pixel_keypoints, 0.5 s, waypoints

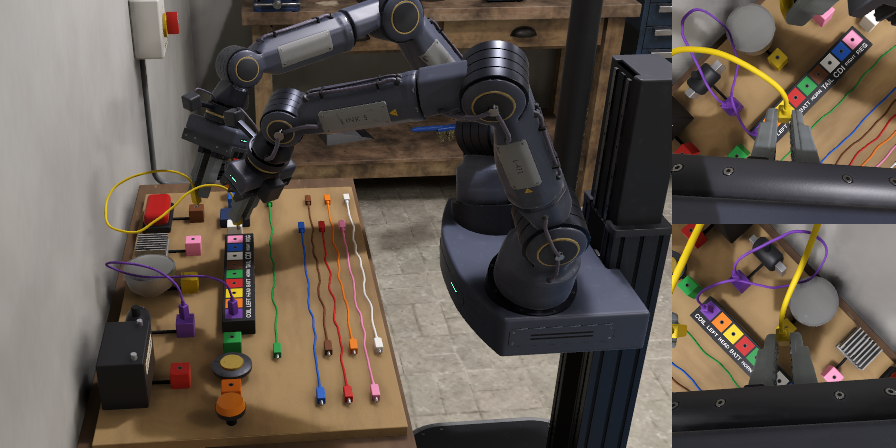R -239 -61 1554, -32 94 12, -82 -34 46, 12. L -159 -19 1479, -38 63 68, 70 -28 65, 12. Camera 913, 0 -88 -48

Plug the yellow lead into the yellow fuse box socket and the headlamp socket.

R384435541360528528352523526 L431508534404553534397559539
